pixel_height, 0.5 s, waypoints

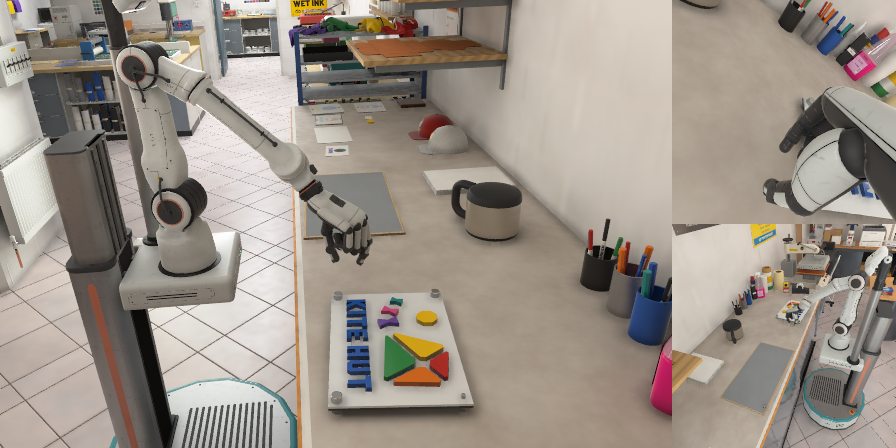R 5 686 1239, 1 100 -2, 95 -1 -30, 26, tips 21 33 177, 21 100 178, 9 62 105, -14 57 94, -30 56 84. Base. Camera 764, -2 43 90, 100 4 0

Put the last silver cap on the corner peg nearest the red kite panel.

R345223077502489501501t500500500i500500500m500500500r500500499l500500500
